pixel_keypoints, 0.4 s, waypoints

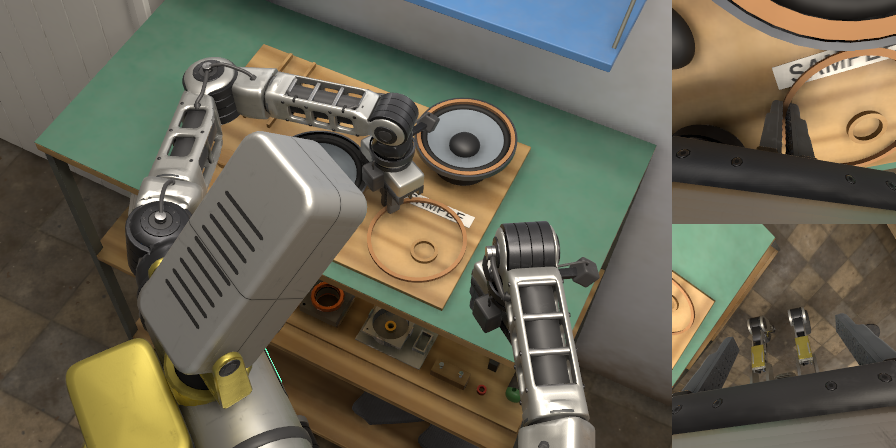R 211 146 1192, 3 56 83, 43 74 -52, 110. L 89 -35 1539, 3 56 83, 52 70 -49, 6. Base. Camera 1279, -3 -56 -83

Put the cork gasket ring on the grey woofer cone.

L555389490557464491550451490 B500500500
